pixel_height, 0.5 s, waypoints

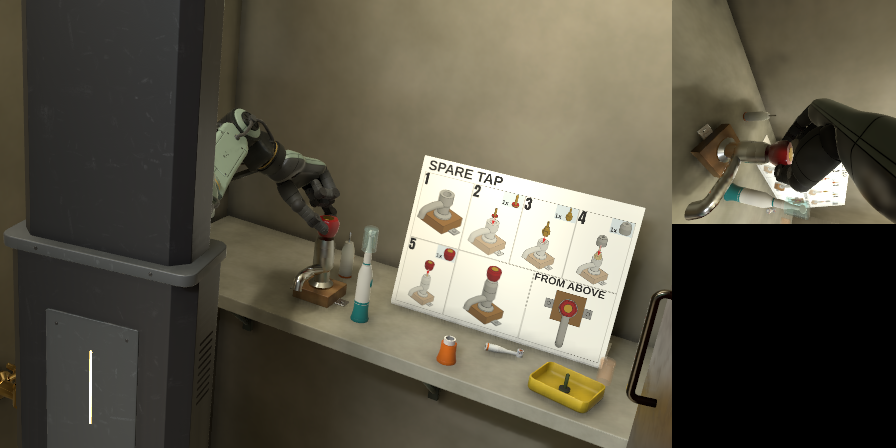R 46 602 1560, 62 75 -23, 41 -5 91, 20, tips 13 31 147, 20 86 149, 8 54 76, -13 52 67. Camera 758, 4 36 93, 99 -11 0

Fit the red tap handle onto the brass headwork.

R325219162498499502486t513547480i510448476m500499501r500500500
